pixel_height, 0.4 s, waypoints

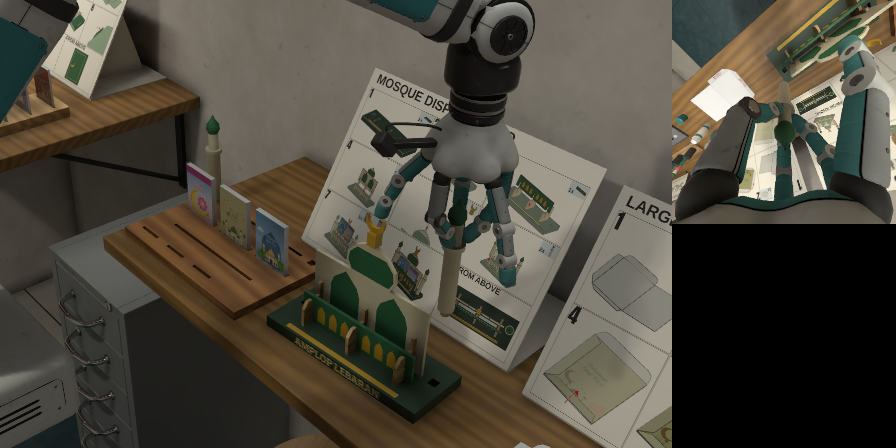R 164 555 851, -1 100 0, 69 1 72, 11, tips 0 -15 146, 89 -29 145, 8 11 146, -7 10 146, -89 -29 145. Base. Camera 811, 2 54 84, 100 -4 0

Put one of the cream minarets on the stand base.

R450279186501507498489t500510495i500500500m495493496r506493495l500500500 B500500500
